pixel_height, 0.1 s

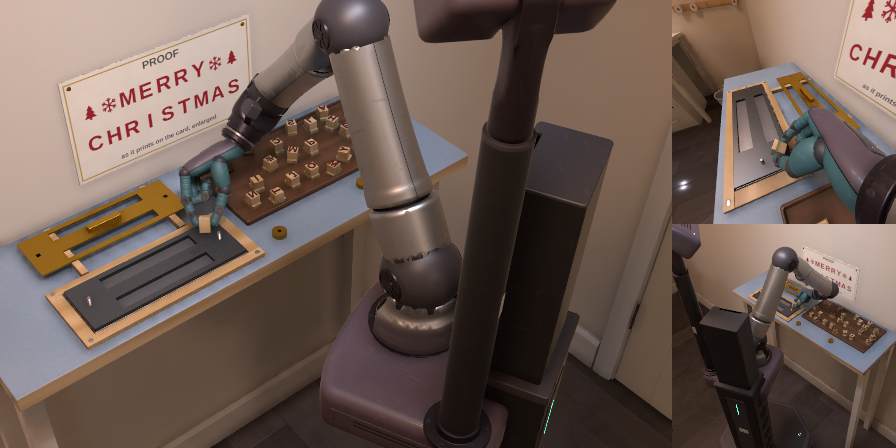R -199 980 1118, 4 74 -67, -100 0 -6, 5, tips 15 32 124, 16 59 125, 7 44 64, -10 41 58, -22 41 52. Base. Camera 1013, 1 66 75, 100 -2 0

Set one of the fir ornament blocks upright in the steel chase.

R196202058501501500495t502516495i502485495m500501498r499501499l500501499 B500500500
